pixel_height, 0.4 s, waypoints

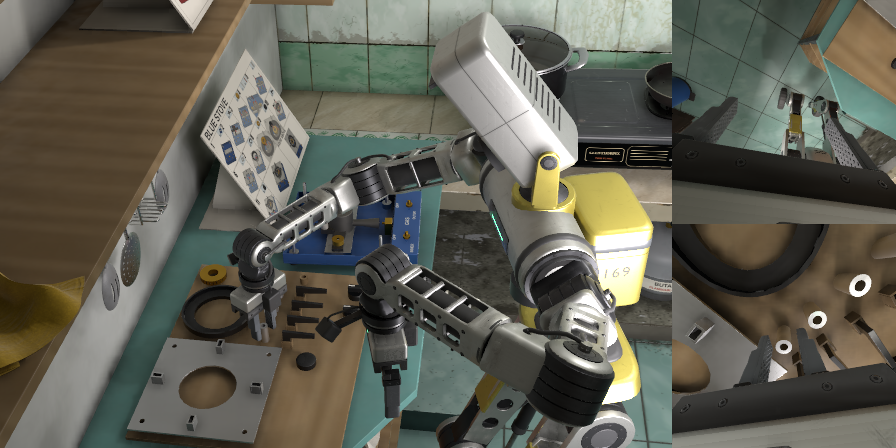R -209 1297 1357, 0 100 0, 65 0 76, 32. L 25 1017 947, 0 100 0, -11 0 99, 110. Base. Camera 1338, -3 61 79, 100 5 0

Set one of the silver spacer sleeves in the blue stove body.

R262326045500500500478 L385378321 B500500500
